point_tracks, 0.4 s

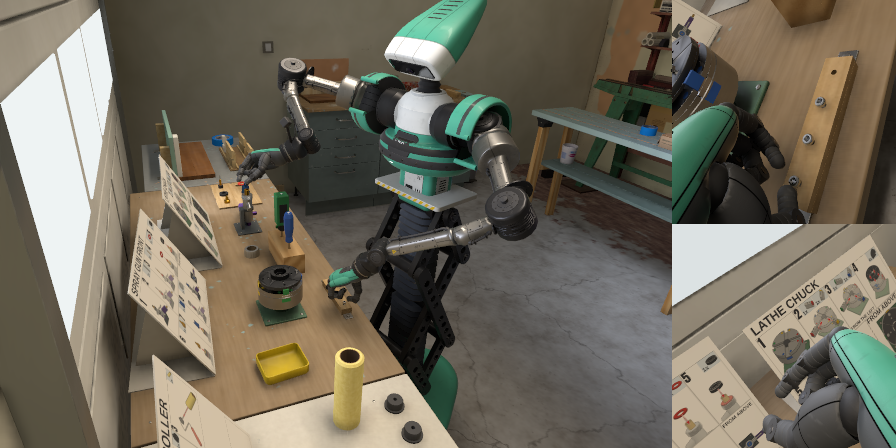R -267 -130 1376, -52 79 -32, -78 -30 54, 7, tips 15 31 125, 16 63 125, 6 43 74, -10 40 66, -22 39 59. L 21 219 1343, -2 90 45, 92 19 -35, 8, tips 17 -31 106, 18 -63 108, 7 -44 74, -10 -40 66, -21 -39 59. Base. Camera 832, 3 -89 -45
0: (266.8, 147.8, 1.415)
1: (246.4, 179.4, 1.368)
2: (240.0, 177.1, 1.383)
3: (0.015, 0.031, 0.125)
4: (0.016, 0.063, 0.125)
5: (0.006, 0.043, 0.074)
6: (-0.010, 0.040, 0.066)
7: (-0.022, 0.039, 0.059)
10: (343.4, 264.1, 1.289)
11: (346.9, 301.6, 1.338)
12: (337.9, 299.1, 1.348)
13: (0.017, -0.031, 0.106)
14: (0.018, -0.063, 0.108)
15: (0.007, -0.044, 0.074)
16: (-0.010, -0.040, 0.066)
17: (-0.021, -0.039, 0.059)
base: (0.000, 0.000, 0.000)

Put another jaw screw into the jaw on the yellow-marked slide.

0: (266.8, 147.8, 1.415)
1: (246.4, 179.4, 1.369)
2: (240.1, 177.1, 1.383)
4: (0.015, 0.063, 0.125)
6: (-0.010, 0.041, 0.066)
7: (-0.021, 0.039, 0.059)
10: (343.3, 267.2, 1.294)
11: (346.6, 304.4, 1.343)
12: (337.7, 302.0, 1.353)
13: (0.018, -0.030, 0.106)
14: (0.018, -0.062, 0.107)
15: (0.006, -0.044, 0.074)
16: (-0.010, -0.041, 0.066)
